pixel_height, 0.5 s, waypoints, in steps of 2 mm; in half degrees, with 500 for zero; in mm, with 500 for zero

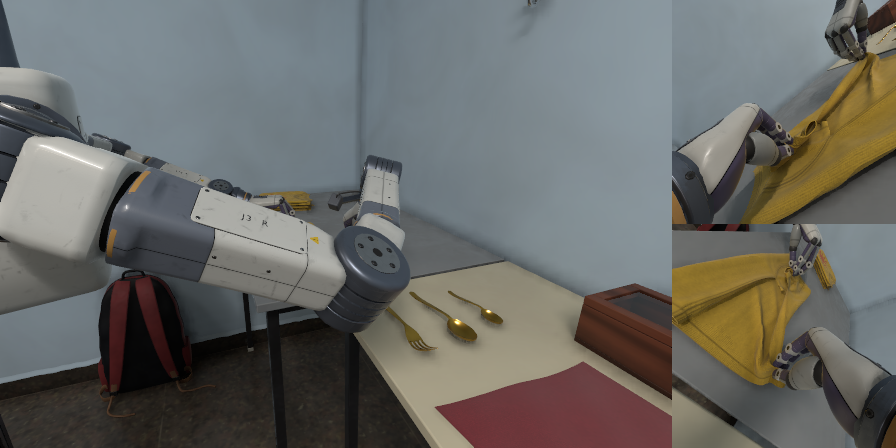R 61 312 767, 19 98 7, -49 3 87, 0, tips 18 39 126, 25 53 126, 9 52 128, -13 47 122, -28 49 109. L -144 323 982, 57 82 6, -82 57 -9, 0, tips 15 -39 125, 23 -51 126, 4 -51 126, -13 -47 122, -27 -49 109. Camera 1142, 0 31 95, 100 0 0

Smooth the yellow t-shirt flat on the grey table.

R360248416501501497500t501534483i495483492m496486493r500500500l500500500 L288225410500500500500t504467484i496519491m501509495r500500500l500500500
